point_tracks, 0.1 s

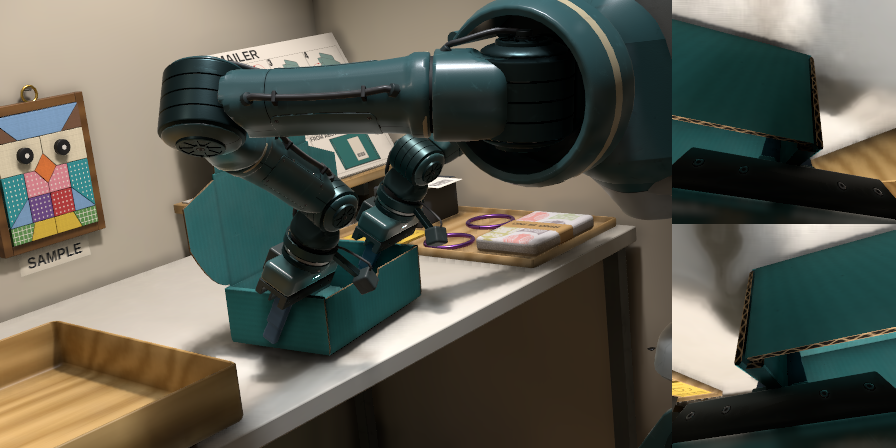R 45 76 1621, -34 81 48, -54 26 -80, 9. L -78 140 1425, -32 81 49, -54 26 -80, 9. Base. Camera 1273, -12 -97 -23
0: (393.9, 208.8, 1.563)
1: (369.9, 270.7, 1.633)
2: (359.9, 276.3, 1.609)
10: (304.4, 256.8, 1.366)
11: (269.8, 332.5, 1.413)
12: (282.6, 325.0, 1.436)
base: (0.000, 0.000, 0.000)

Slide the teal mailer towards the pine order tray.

0: (394.3, 208.9, 1.565)
1: (368.9, 272.0, 1.630)
2: (362.1, 275.8, 1.614)
10: (304.0, 257.8, 1.365)
11: (271.5, 331.7, 1.417)
12: (280.4, 326.5, 1.432)
base: (0.002, 0.001, -0.009)
